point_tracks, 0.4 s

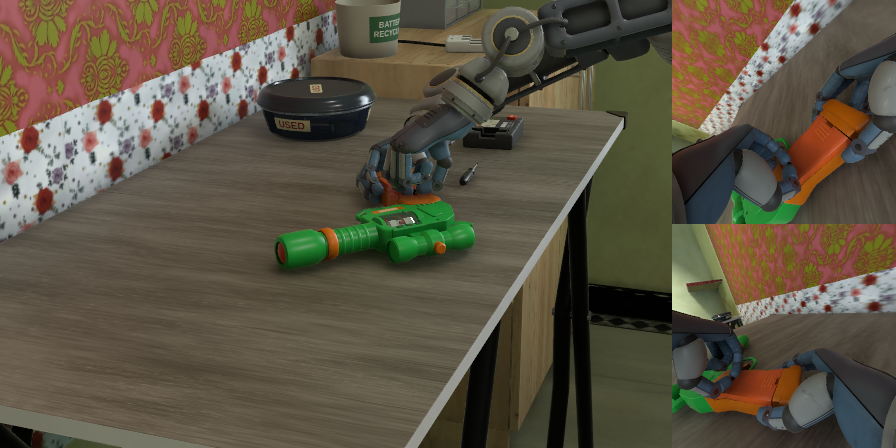R 81 -43 1418, 10 72 -69, -99 5 -9, 42, tips 13 13 104, 20 67 106, 5 68 105, -8 36 47. L 94 -33 1352, -4 95 31, 96 -4 27, 0, tips 14 -30 90, 16 -46 91, 5 -36 62, -9 -34 56. Camera 446, -2 -94 -33
0: (386.6, 126.7, 1.501)
1: (423.3, 187.8, 1.421)
2: (374.9, 190.3, 1.415)
3: (0.013, 0.013, 0.104)
4: (0.020, 0.067, 0.106)
5: (0.005, 0.068, 0.105)
6: (-0.008, 0.036, 0.047)
10: (419.5, 97.5, 1.315)
11: (420.5, 195.0, 1.354)
12: (404.9, 195.6, 1.349)
13: (0.014, -0.030, 0.090)
14: (0.016, -0.046, 0.091)
15: (0.005, -0.036, 0.062)
16: (-0.009, -0.034, 0.056)

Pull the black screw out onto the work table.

0: (386.6, 126.6, 1.501)
1: (417.3, 188.1, 1.420)
2: (380.7, 189.9, 1.416)
3: (0.013, 0.032, 0.100)
4: (0.019, 0.059, 0.105)
5: (0.005, 0.059, 0.103)
6: (-0.008, 0.035, 0.048)
10: (419.7, 99.8, 1.316)
11: (421.0, 197.3, 1.355)
12: (405.2, 197.9, 1.350)
13: (0.014, -0.032, 0.090)
14: (0.016, -0.043, 0.090)
15: (0.005, -0.037, 0.062)
16: (-0.009, -0.034, 0.054)
